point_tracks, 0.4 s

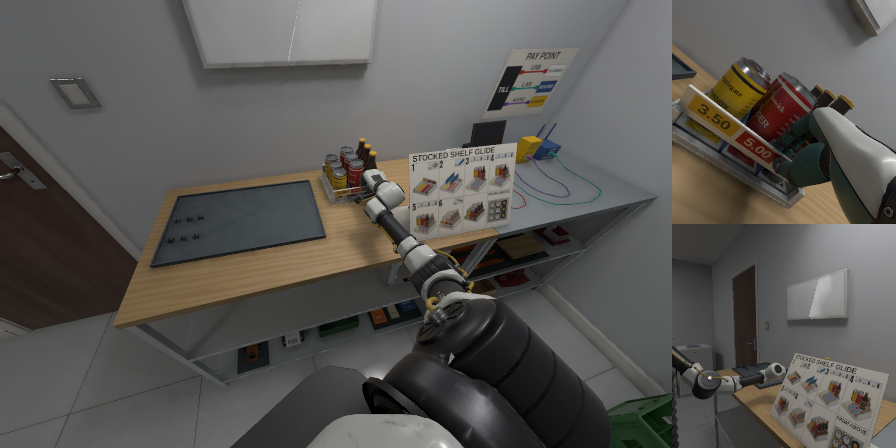R 123 -152 920, -7 18 98, -24 -96 15, 1, tips 15 39 124, 24 55 126, 7 55 126, -10 43 56, -22 42 51. Base. Head -40 43. Camera 602, 2 -71 -70
0: (371.8, 174.6, 0.802)
1: (365.6, 188.3, 0.918)
2: (364.3, 183.5, 0.922)
3: (0.015, 0.039, 0.124)
4: (0.024, 0.055, 0.126)
5: (0.007, 0.055, 0.126)
6: (-0.010, 0.043, 0.056)
7: (-0.022, 0.042, 0.051)
base: (0.000, 0.000, 0.000)
head: (-0.698, 0.749)

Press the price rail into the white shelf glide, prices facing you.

0: (371.7, 175.1, 0.803)
1: (366.0, 190.3, 0.918)
2: (363.9, 182.6, 0.924)
3: (0.015, 0.033, 0.124)
4: (0.023, 0.062, 0.125)
5: (0.006, 0.063, 0.125)
6: (-0.010, 0.042, 0.060)
7: (-0.022, 0.041, 0.054)
base: (0.000, 0.000, -0.001)
head: (-0.696, 0.749)
